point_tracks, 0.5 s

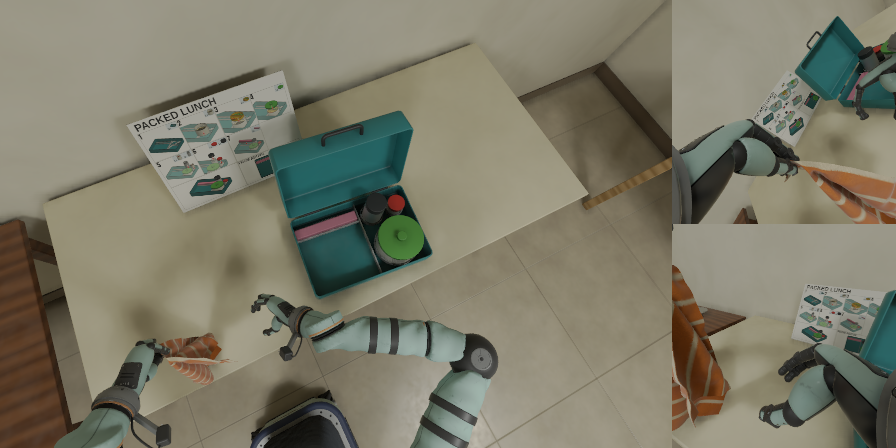R -175 225 828, -60 52 60, -47 -84 26, 45, tips 12 11 105, 17 68 106, 4 68 105. L -331 244 668, -5 14 99, 2 99 -14, 0, tips 12 -36 106, 21 -41 105, 4 -39 106. Base. Camera 1823, 5 -32 -95
0: (286.8, 299.1, 0.756)
1: (266.0, 331.8, 0.820)
2: (254.6, 306.6, 0.837)
3: (0.012, 0.011, 0.105)
4: (0.017, 0.068, 0.106)
5: (0.004, 0.068, 0.105)
10: (125.9, 369.0, 0.549)
11: (159.7, 357.8, 0.667)
12: (160.2, 346.8, 0.669)
13: (0.012, -0.036, 0.106)
14: (0.021, -0.041, 0.105)
15: (0.004, -0.039, 0.106)
base: (0.000, 0.000, 0.000)

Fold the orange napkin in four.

0: (287.3, 298.5, 0.755)
1: (266.4, 331.2, 0.819)
2: (255.0, 306.2, 0.836)
3: (0.013, 0.011, 0.104)
5: (0.003, 0.067, 0.105)
10: (125.9, 368.8, 0.550)
11: (159.6, 357.7, 0.667)
12: (160.2, 346.6, 0.670)
13: (0.014, -0.052, 0.100)
14: (0.017, -0.030, 0.100)
15: (0.004, -0.034, 0.103)
